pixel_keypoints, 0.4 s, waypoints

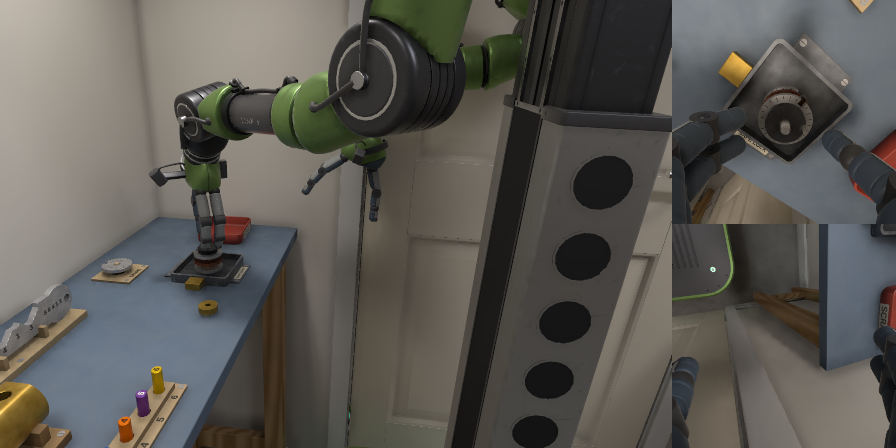R 11 -48 892, -38 85 36, -92 -39 -5, 126, tips 0 -75 146, 12 74 147, -12 74 147. L -235 17 786, -4 93 35, -49 -33 81, 57, tips 0 38 145, 12 -36 146, -12 -36 146. Base. Camera 385, 4 -93 -36

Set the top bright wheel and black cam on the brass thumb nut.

R528384500i500500500m500500500 L368441517366522519378548515t500500500i500499500m500499500 B500500500
